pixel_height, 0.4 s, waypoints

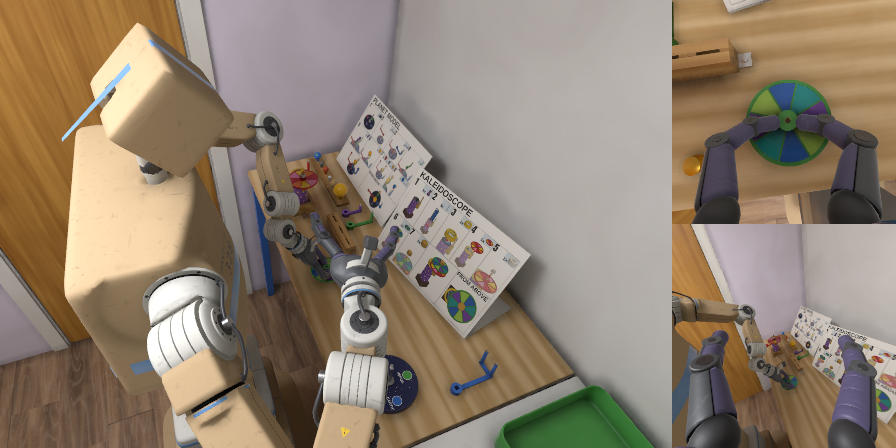R 47 566 573, -2 7 100, 98 21 0, 126, tips 0 -74 146, 0 74 147. L -5 1056 887, 55 82 15, 26 0 -96, 16, tips 0 21 130, 0 -12 131. Base. Camera 1098, 1 70 71, 100 -2 0

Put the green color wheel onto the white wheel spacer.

R354225532500500500500 L318221150502476500485t500493497i500512493
